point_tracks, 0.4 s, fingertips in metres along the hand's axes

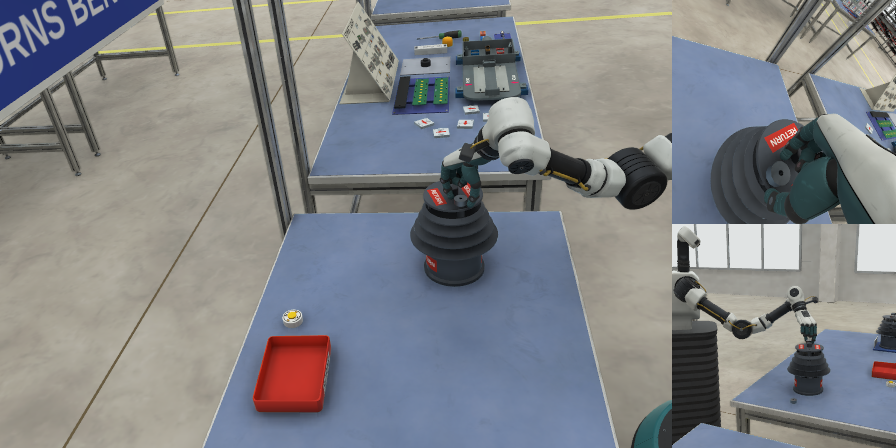R 260 -55 1281, 11 83 55, -65 -36 67, 23, tips 15 21 124, 15 73 125, 6 44 74, -10 41 65, -22 39 59. Base. Camera 923, -12 -82 -56
0: (459.5, 145.2, 1.215)
1: (467.7, 200.1, 1.267)
2: (451.6, 193.3, 1.296)
3 thumb: (0.015, 0.021, 0.124)
4 index: (0.015, 0.073, 0.125)
5 middle: (0.006, 0.044, 0.074)
6 ring: (-0.010, 0.041, 0.065)
7 little: (-0.022, 0.039, 0.059)
base: (0.000, 0.000, 0.000)

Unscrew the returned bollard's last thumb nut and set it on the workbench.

0: (459.3, 145.4, 1.213)
1: (463.4, 201.8, 1.263)
2: (456.5, 191.4, 1.298)
3 thumb: (0.015, 0.020, 0.124)
7 little: (-0.021, 0.039, 0.060)
